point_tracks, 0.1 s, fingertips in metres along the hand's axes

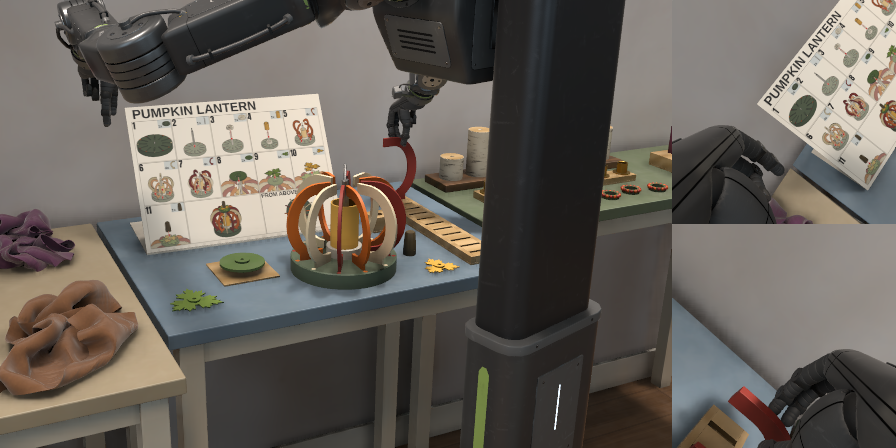R 144 -190 1987, -1 94 35, -43 -32 84, 19, tips 13 24 105, 20 55 105, 5 55 105, -8 34 55, -18 33 50. L -393 -191 1537, -1 94 35, 10 35 -93, 45, tips 13 0 104, 13 -79 105, 6 -37 62, -8 -34 55, -18 -32 50. Base. Camera 1472, 1 -94 -35
0: (401.3, 85.8, 1.946)
1: (403.5, 140.8, 1.971)
2: (395.0, 136.6, 2.004)
3 thumb: (0.013, 0.024, 0.105)
4 index: (0.020, 0.055, 0.105)
5 middle: (0.005, 0.055, 0.105)
6 ring: (-0.008, 0.034, 0.055)
7 little: (-0.018, 0.033, 0.050)
10: (103.6, 43.9, 1.495)
11: (106.4, 117.9, 1.506)
12: (111.6, 109.1, 1.567)
13 thumb: (0.013, 0.000, 0.104)
14 index: (0.013, -0.079, 0.105)
15 middle: (0.006, -0.037, 0.062)
16 ring: (-0.008, -0.034, 0.055)
17 little: (-0.018, -0.032, 0.050)
base: (0.000, 0.000, 0.000)

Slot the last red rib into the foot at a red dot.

0: (401.2, 86.0, 1.946)
1: (403.0, 140.7, 1.973)
2: (395.3, 136.9, 2.003)
3 thumb: (0.013, 0.028, 0.105)
4 index: (0.020, 0.053, 0.105)
5 middle: (0.005, 0.053, 0.105)
6 ring: (-0.008, 0.034, 0.056)
7 little: (-0.017, 0.033, 0.050)
10: (103.5, 43.9, 1.495)
11: (106.3, 117.9, 1.506)
12: (111.6, 109.1, 1.567)
15 middle: (0.006, -0.037, 0.063)
17 little: (-0.017, -0.032, 0.049)
